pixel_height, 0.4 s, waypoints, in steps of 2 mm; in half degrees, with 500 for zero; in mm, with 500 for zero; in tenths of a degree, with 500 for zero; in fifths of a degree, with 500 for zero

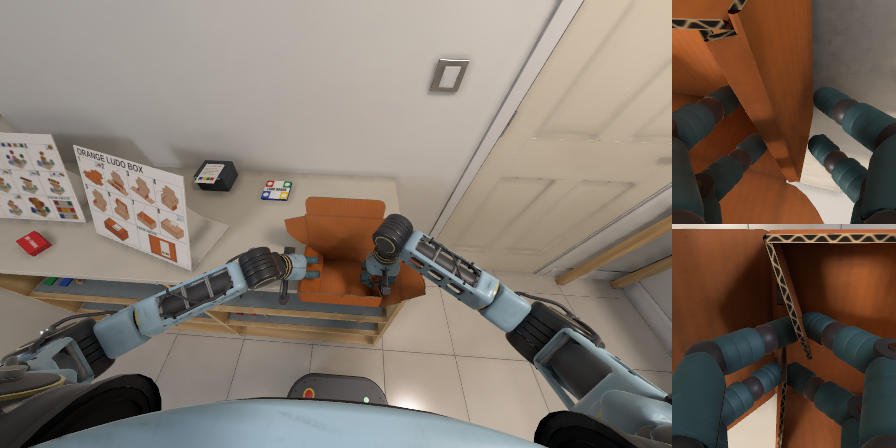R 119 608 278, 0 100 0, -100 0 7, 0, tips 18 4 124, 19 17 129, -19 6 125, -19 -8 126. L -87 597 314, 32 83 46, -95 24 22, 44, tips 19 26 131, 19 -34 131, -19 -19 131, -19 25 131. Base. Head 4 52. Camera 1447, 0 78 62, 100 0 0

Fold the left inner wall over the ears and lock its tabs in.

R376278418500500499500t500515489i500481493m500489493r500511494 L305262423530484518475t500491497i500515497m500513495r500485496 B500500500
